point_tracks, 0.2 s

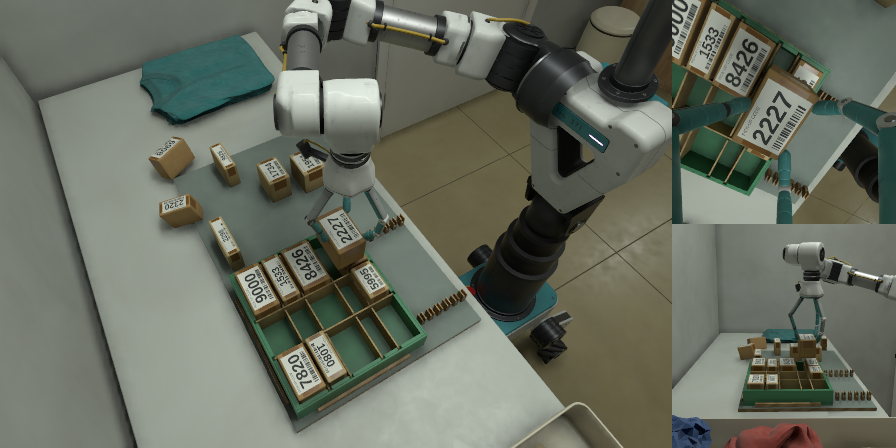R 19 4 846, -1 53 85, 86 -43 28, 70, tips 0 -45 200, 33 21 199, -34 20 200. Base. Camera 875, -1 -57 -82
0: (347.4, 186.7, 0.744)
1: (324.5, 235.8, 0.833)
2: (365.7, 214.9, 0.858)
3: (0.000, -0.045, 0.200)
4: (0.033, 0.021, 0.199)
5: (-0.034, 0.020, 0.200)
base: (0.000, 0.000, 0.000)

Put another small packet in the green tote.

0: (357.5, 229.5, 0.695)
1: (334.6, 274.1, 0.787)
2: (370.8, 254.9, 0.808)
3: (0.000, -0.020, 0.195)
4: (0.018, 0.002, 0.195)
5: (-0.018, 0.001, 0.195)
